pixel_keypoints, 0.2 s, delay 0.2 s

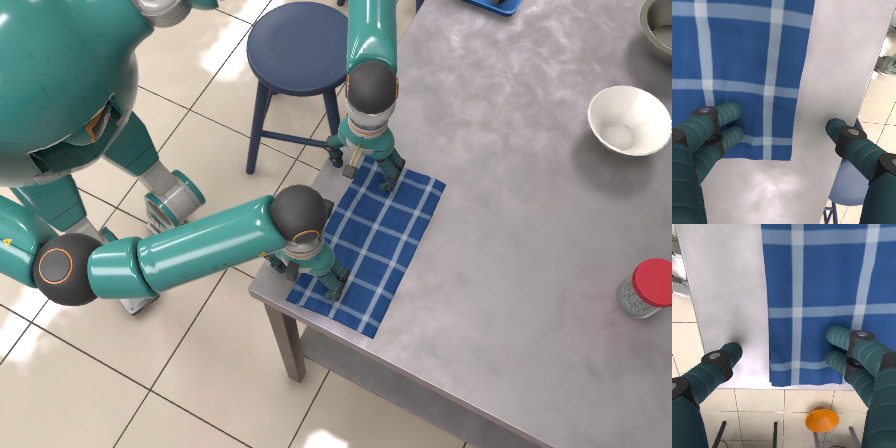R -46 84 1000, 0 41 91, 92 36 -16, 72, tips 0 -45 146, 12 44 146, -12 44 146. L 45 -91 1079, -2 41 91, -91 -38 15, 72, tips 0 45 146, 12 -44 146, -12 -43 146. Camera 1723, 0 -41 -91

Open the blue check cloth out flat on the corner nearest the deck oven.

R475535486451562487501594488t500501500i500500500m500500500 L536360487505402488558433488t500499500i500499500m500499500
